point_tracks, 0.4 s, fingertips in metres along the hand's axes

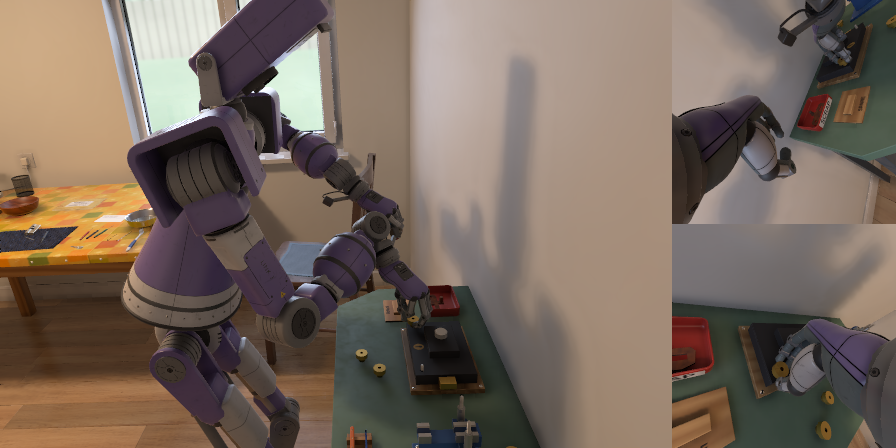R 172 213 1100, 6 92 38, 69 24 -69, 19, tips 10 30 123, 25 65 125, 6 63 125, -10 42 56. L 151 35 1324, 40 82 40, -70 -2 72, 10, tips 18 -29 107, 18 -64 108, 6 -44 74, -10 -41 66. Base. Camera 686, -6 -92 -38
0: (411.1, 270.2, 1.054)
1: (404.5, 314.1, 1.113)
2: (418.3, 320.5, 1.087)
3 thumb: (0.010, 0.030, 0.123)
4 index: (0.025, 0.065, 0.125)
5 middle: (0.006, 0.063, 0.125)
6 ring: (-0.010, 0.042, 0.056)
10: (374.6, 198.7, 1.276)
11: (386.5, 235.7, 1.335)
12: (395.0, 236.1, 1.314)
13 thumb: (0.018, -0.029, 0.107)
14 index: (0.018, -0.064, 0.108)
15 middle: (0.006, -0.044, 0.074)
16 ring: (-0.010, -0.041, 0.066)
base: (0.000, 0.000, 0.000)

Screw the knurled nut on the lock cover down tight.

0: (411.4, 269.9, 1.056)
1: (402.7, 312.9, 1.119)
2: (420.6, 321.1, 1.084)
3 thumb: (0.012, 0.023, 0.123)
4 index: (0.025, 0.072, 0.125)
5 middle: (0.006, 0.072, 0.125)
6 ring: (-0.010, 0.041, 0.060)
10: (374.7, 198.7, 1.276)
11: (386.5, 235.7, 1.335)
12: (395.0, 236.1, 1.314)
16 ring: (-0.010, -0.041, 0.065)
